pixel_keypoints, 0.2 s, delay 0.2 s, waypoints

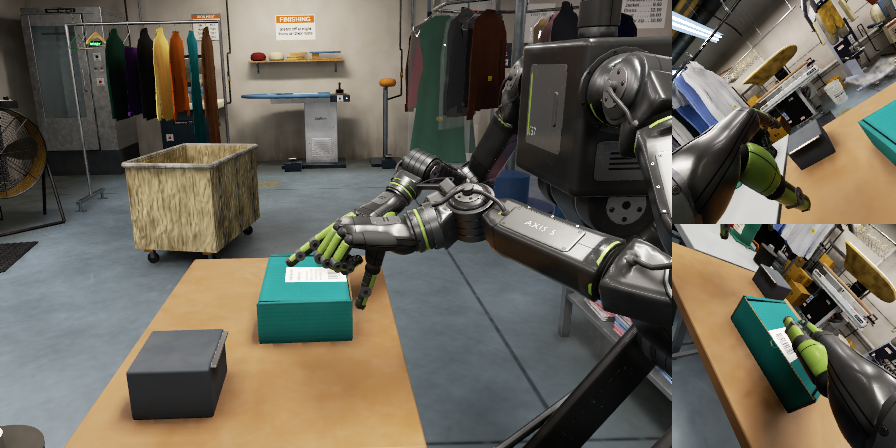R 68 68 1104, -18 97 14, -80 -6 -60, 30, tips 55 104 74, 27 143 97, 4 154 102, -18 144 98, -40 123 85. L -12 81 783, -56 80 22, 83 53 19, 72, tips 15 12 123, 15 -106 124, 7 -44 74, -10 -40 66, -21 -40 59. Base. Camera 458, -2 -96 -28

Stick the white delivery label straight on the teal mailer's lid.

R494390552504469569486477563t501500500i499499501m500500501r500500500l500501499 L538482500518608501462558500t500500500i500500500m500500500r500500500l500500500 B501500500
